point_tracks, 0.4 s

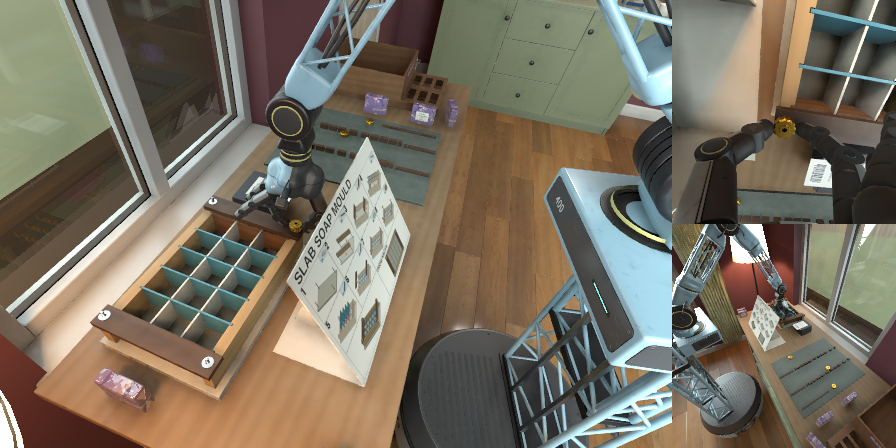R -89 -5 846, -7 69 72, -96 -23 13, 28, tips 0 -26 176, 30 124 157, 0 25 178, -30 124 157. Base. Camera 726, 6 -69 -72
0: (295.0, 179.4, 0.760)
1: (305.5, 223.3, 0.843)
2: (285.5, 218.4, 0.849)
3: (0.000, -0.026, 0.176)
4: (0.030, 0.124, 0.157)
5: (0.000, 0.025, 0.178)
6: (-0.030, 0.124, 0.157)
base: (0.000, 0.000, 0.000)

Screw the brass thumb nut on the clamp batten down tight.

0: (294.5, 179.7, 0.760)
1: (297.7, 225.3, 0.837)
2: (292.7, 217.0, 0.854)
3: (0.000, -0.014, 0.172)
4: (0.030, 0.113, 0.166)
5: (0.000, 0.006, 0.172)
6: (-0.030, 0.113, 0.166)
